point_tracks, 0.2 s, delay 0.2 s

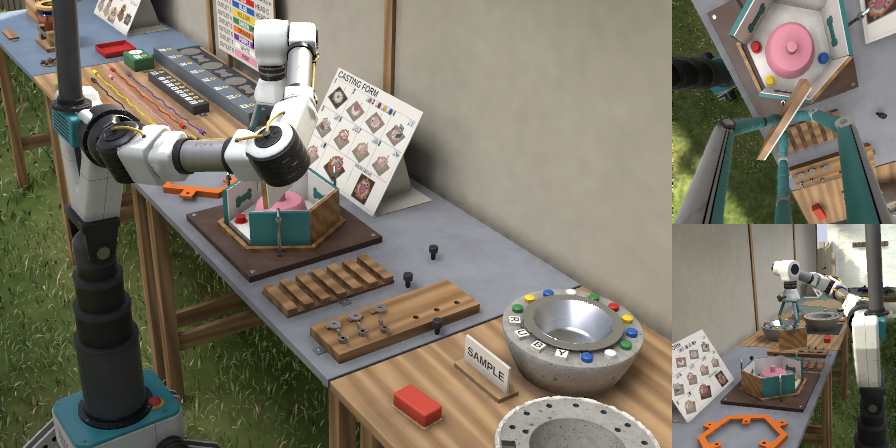R -138 -144 2159, 1 88 47, 94 16 -32, 21, tips 0 -11 200, 17 9 200, -18 9 199. Base. Camera 1138, -1 -88 -47
0: (273.0, 111.4, 2.102)
1: (267.1, 159.1, 2.165)
2: (283.4, 161.5, 2.152)
3: (0.000, -0.011, 0.200)
4: (0.017, 0.009, 0.200)
5: (-0.018, 0.009, 0.199)
base: (0.000, 0.000, 0.000)

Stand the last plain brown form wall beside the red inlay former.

0: (238.7, 106.7, 2.154)
1: (236.1, 155.6, 2.206)
2: (246.6, 153.6, 2.215)
3: (0.000, -0.003, 0.197)
4: (0.015, 0.003, 0.199)
5: (-0.016, 0.002, 0.198)
